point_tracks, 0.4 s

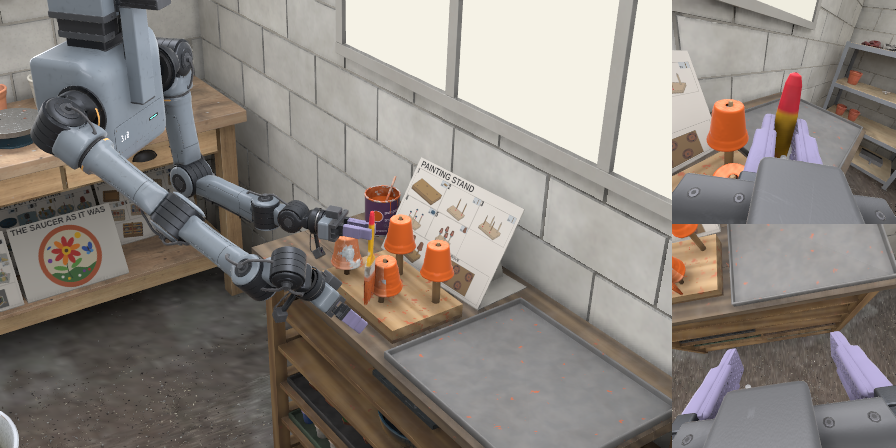R 20 189 1989, 55 49 67, 55 40 -74, 94. L 84 18 2394, 93 18 -31, -36 44 -82, 20. Base. Camera 2300, -1 -88 -48
0: (312.5, 287.2, 1.908)
1: (330.1, 300.3, 2.031)
2: (360.0, 325.6, 1.947)
10: (324.1, 221.7, 2.431)
11: (365.3, 233.8, 2.377)
12: (370.6, 226.7, 2.410)
base: (0.000, 0.000, 0.000)

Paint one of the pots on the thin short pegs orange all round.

0: (312.6, 287.1, 1.907)
1: (330.2, 300.3, 2.030)
2: (360.1, 325.6, 1.946)
10: (326.6, 201.2, 2.410)
11: (369.6, 211.1, 2.364)
12: (372.2, 207.6, 2.381)
